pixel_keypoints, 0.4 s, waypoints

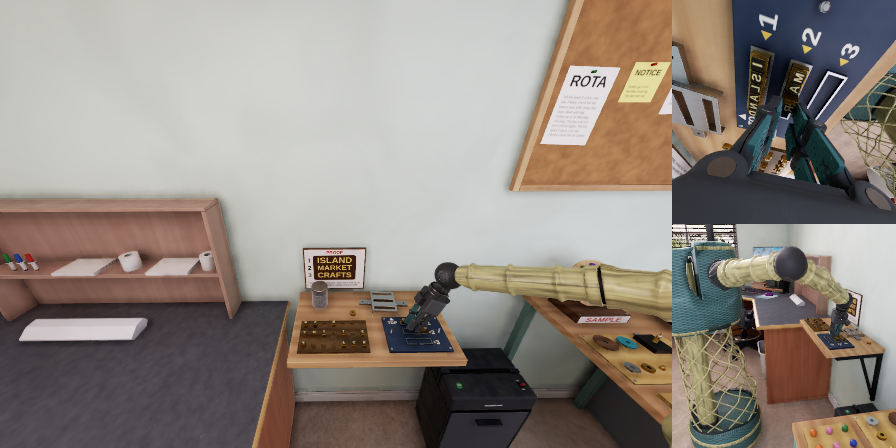R 284 365 821, -37 85 37, 1 41 -91, 17. Base. Camera 728, 0 -91 -41

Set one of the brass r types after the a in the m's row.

R594612502575644496578652508 B500500500
